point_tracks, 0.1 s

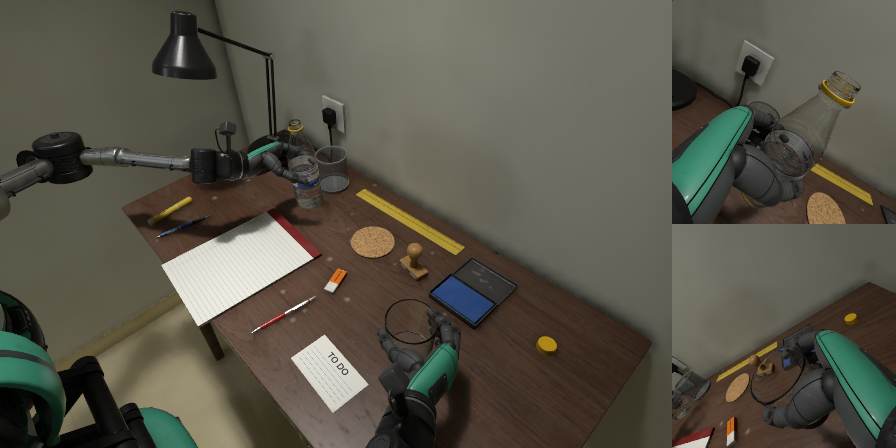R 111 159 653, -27 -36 89, 95 -26 18, 68, tips 15 8 125, 20 91 126, 4 92 125, -13 92 121, -28 91 108. L -66 -121 950, 91 40 10, -22 68 -70, 51, tips 14 -12 124, 20 -77 125, 4 -80 125, -13 -80 122, -28 -88 110. Camera 688, -8 -74 -67
0: (446.5, 379.6, 0.546)
1: (380.4, 334.6, 0.645)
2: (432.9, 317.1, 0.661)
3: (0.015, 0.008, 0.125)
4: (0.020, 0.091, 0.126)
5: (0.004, 0.092, 0.125)
6: (-0.013, 0.092, 0.121)
7: (-0.028, 0.091, 0.108)
10: (256.0, 146.7, 0.938)
11: (301.2, 178.7, 0.925)
12: (309.9, 160.1, 0.975)
13: (0.014, -0.012, 0.124)
14: (0.020, -0.077, 0.125)
15: (0.004, -0.080, 0.125)
16: (-0.013, -0.080, 0.122)
17: (-0.028, -0.088, 0.110)

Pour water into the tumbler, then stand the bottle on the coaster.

0: (429.6, 362.6, 0.557)
1: (371.1, 319.9, 0.657)
2: (414.2, 305.5, 0.671)
3: (0.016, 0.036, 0.122)
4: (0.020, 0.075, 0.126)
5: (0.004, 0.084, 0.125)
6: (-0.012, 0.088, 0.121)
7: (-0.028, 0.092, 0.108)
10: (259.3, 146.0, 0.925)
11: (304.9, 178.2, 0.916)
12: (312.9, 162.4, 0.954)
13: (0.016, -0.045, 0.116)
14: (0.020, -0.058, 0.122)
15: (0.004, -0.070, 0.123)
16: (-0.012, -0.075, 0.121)
17: (-0.028, -0.089, 0.110)
